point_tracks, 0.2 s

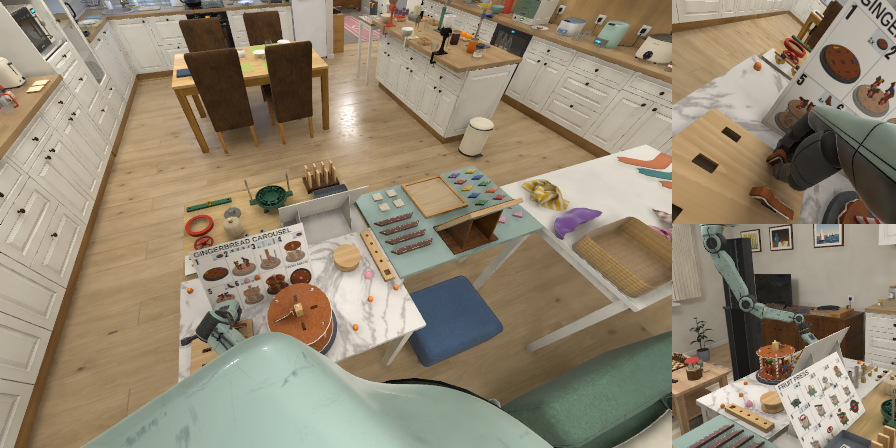R -394 384 972, 3 73 68, -28 -64 71, 5, tips 20 43 148, 31 67 150, 9 67 150, -13 49 77. Base. Head 54 50. Camera 1038, 0 -64 -77
0: (219.6, 308.8, 0.891)
1: (230.4, 328.0, 0.963)
2: (230.4, 321.9, 0.981)
3: (0.020, 0.043, 0.148)
4: (0.031, 0.067, 0.150)
5: (0.009, 0.067, 0.150)
6: (-0.013, 0.049, 0.077)
base: (0.000, 0.000, 0.000)
head: (0.938, 0.873)

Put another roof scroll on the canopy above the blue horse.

0: (218.5, 307.9, 0.883)
1: (229.5, 326.7, 0.957)
2: (229.5, 321.8, 0.971)
3: (0.022, 0.070, 0.138)
4: (0.028, 0.052, 0.143)
5: (0.007, 0.052, 0.142)
6: (-0.013, 0.049, 0.074)
